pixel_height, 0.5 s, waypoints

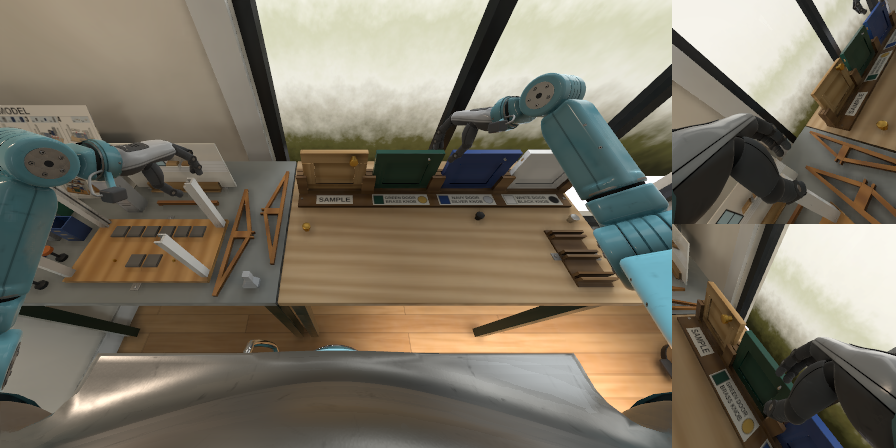R 292 385 493, -16 99 -1, -38 -5 93, 38, tips 15 21 125, 24 73 126, 6 73 125. L -342 369 368, 7 98 19, -36 20 -91, 49, tips 15 -15 124, 24 -78 126, 7 -78 126. Base. Head 0 56. Camera 631, 0 83 56, 100 0 0

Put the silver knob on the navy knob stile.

R497172251506428483501t500500500i500500500m500500500 L185179262500500500499t501500500i500500500m500499500 B500500500
